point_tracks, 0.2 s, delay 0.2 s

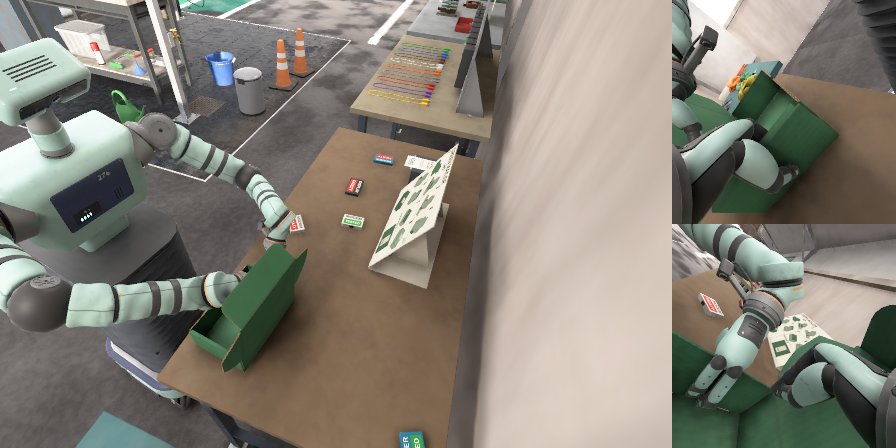R -160 158 933, 31 47 82, 71 -69 13, 0, tips 8 40 102, 15 38 104, 2 41 105. L -202 175 1024, 4 75 66, 42 -61 67, 3, tips 13 -30 103, 17 -45 104, 3 -46 103. Base. Camera 1695, 4 -69 -72
0: (253.6, 264.8, 0.834)
1: (273.4, 283.9, 0.931)
2: (278.8, 278.6, 0.934)
3: (0.008, 0.040, 0.102)
4: (0.015, 0.038, 0.104)
5: (0.002, 0.041, 0.105)
10: (259.6, 254.2, 0.945)
11: (269.2, 279.0, 1.032)
12: (264.9, 284.7, 1.017)
13: (0.013, -0.030, 0.103)
14: (0.017, -0.045, 0.104)
15: (0.003, -0.046, 0.103)
base: (0.000, 0.000, 0.000)

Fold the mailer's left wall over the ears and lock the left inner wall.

0: (259.7, 261.6, 0.852)
1: (279.5, 279.5, 0.951)
2: (284.6, 274.2, 0.953)
3: (0.011, 0.038, 0.102)
4: (0.019, 0.040, 0.105)
5: (0.003, 0.041, 0.105)
10: (260.1, 255.2, 0.948)
11: (269.3, 280.0, 1.035)
12: (265.6, 284.9, 1.022)
13: (0.017, -0.057, 0.088)
14: (0.016, -0.028, 0.096)
15: (0.004, -0.039, 0.100)
